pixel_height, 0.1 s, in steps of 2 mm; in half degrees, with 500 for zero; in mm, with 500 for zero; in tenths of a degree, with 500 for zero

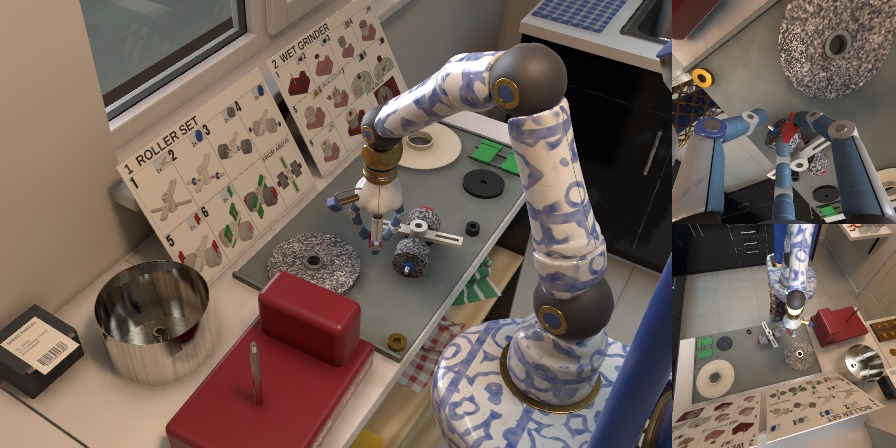R 83 966 1020, -1 100 0, 5 0 100, 32, tips 0 -30 146, 19 10 147, -19 10 147. Base. Camera 1961, 1 67 74, 100 -1 0

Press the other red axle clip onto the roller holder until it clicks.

R398244491499521499485i491499497m509499497 B500500500
